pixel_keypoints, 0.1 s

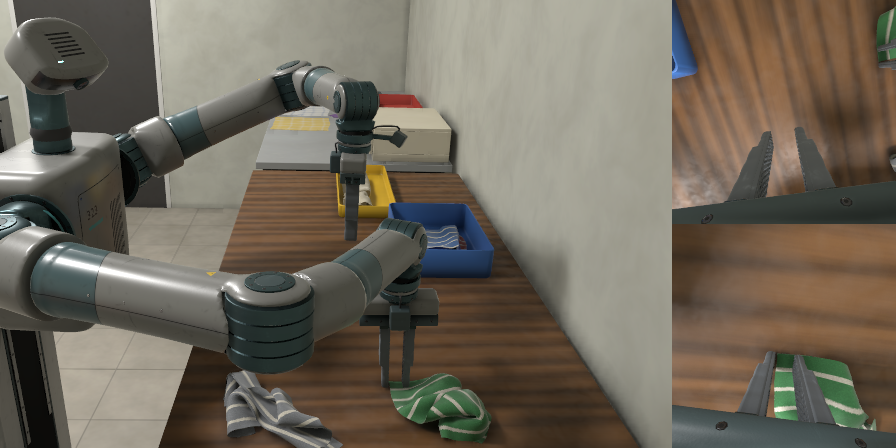R 103 269 1108, 0 93 37, 100 0 0, 24. L 30 13 1269, -3 93 37, -5 37 -93, 30. Base. Camera 676, 2 -93 -37

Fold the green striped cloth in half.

R560643502545731502570731502 L516422500 B500500500
